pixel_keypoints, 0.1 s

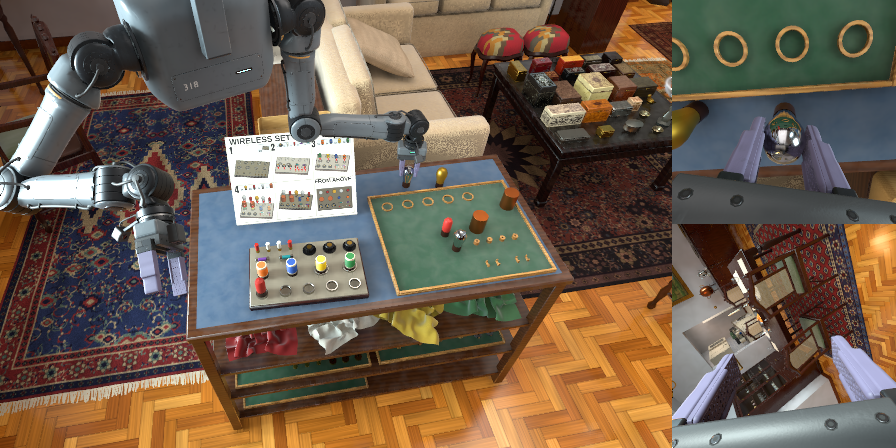R -316 120 873, 23 95 -21, 14 18 97, 94. L 257 -186 1654, 0 66 75, -100 -6 5, 39. Base. Camera 2030, 0 -66 -75

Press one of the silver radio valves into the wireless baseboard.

R322503500 L576372488565412489578413489
